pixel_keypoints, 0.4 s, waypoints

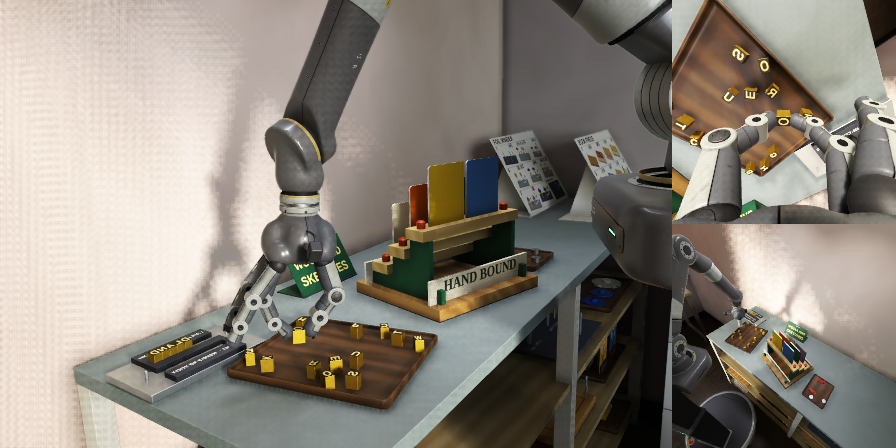R -59 155 878, -3 98 19, -97 2 -25, 14, tips 0 -21 175, 30 100 174, 0 17 177, -30 100 174. Base. Camera 1297, -5 -98 -21

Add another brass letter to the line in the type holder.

R400530555402636554391633569t500508497i500499500m500488495r500498501 B500500500
